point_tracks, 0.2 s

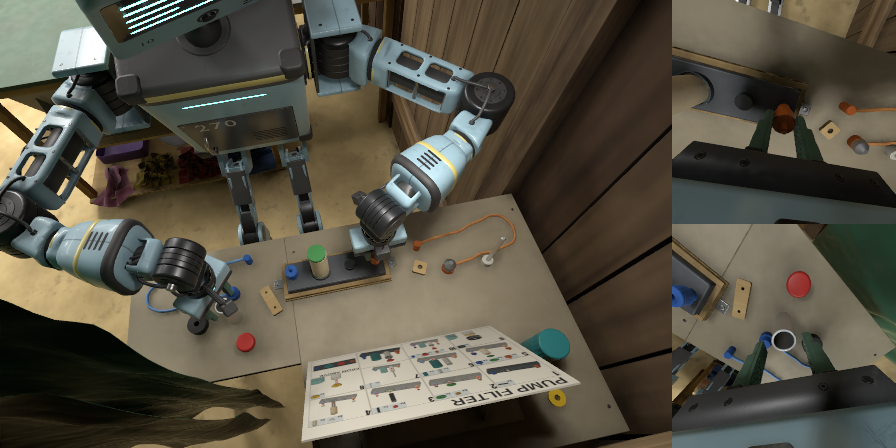R -248 169 806, 5 49 87, -42 80 -43, 50. L 92 68 880, 5 42 91, 97 -22 5, 29. Base. Camera 889, -6 -48 -87
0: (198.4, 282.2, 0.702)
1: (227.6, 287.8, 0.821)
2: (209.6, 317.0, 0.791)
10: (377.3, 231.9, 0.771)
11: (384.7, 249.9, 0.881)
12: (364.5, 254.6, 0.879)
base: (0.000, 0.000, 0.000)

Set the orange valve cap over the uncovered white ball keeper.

0: (198.5, 282.3, 0.702)
1: (227.7, 287.8, 0.821)
2: (209.7, 317.0, 0.791)
10: (377.0, 231.0, 0.774)
11: (382.6, 250.1, 0.884)
12: (366.3, 253.9, 0.882)
